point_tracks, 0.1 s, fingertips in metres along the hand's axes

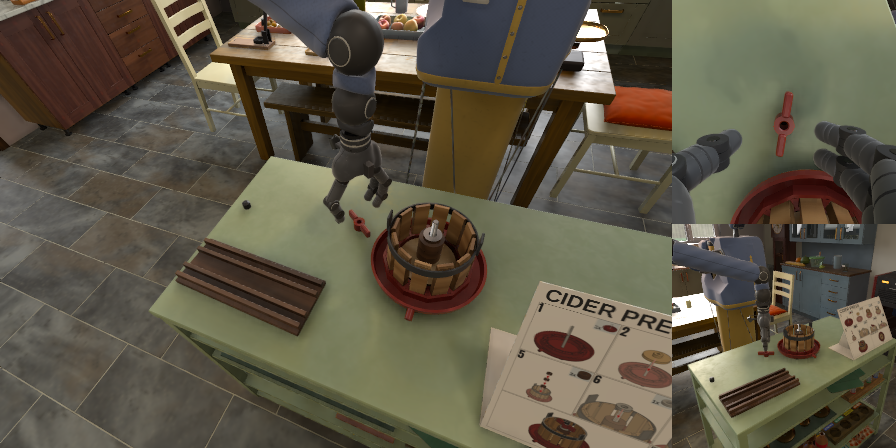R 54 -45 772, 8 64 77, 83 -47 30, 73, tips 0 -54 177, 15 40 178, -15 42 178. Camera 652, -9 -64 -77
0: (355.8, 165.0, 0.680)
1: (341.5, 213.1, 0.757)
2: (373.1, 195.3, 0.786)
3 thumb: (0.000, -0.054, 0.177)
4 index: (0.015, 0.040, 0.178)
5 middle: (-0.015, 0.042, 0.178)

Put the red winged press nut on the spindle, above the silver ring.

0: (355.6, 168.7, 0.689)
1: (343.5, 214.1, 0.770)
2: (371.2, 199.9, 0.791)
3 thumb: (0.000, -0.043, 0.177)
4 index: (0.015, 0.036, 0.178)
5 middle: (-0.015, 0.038, 0.178)
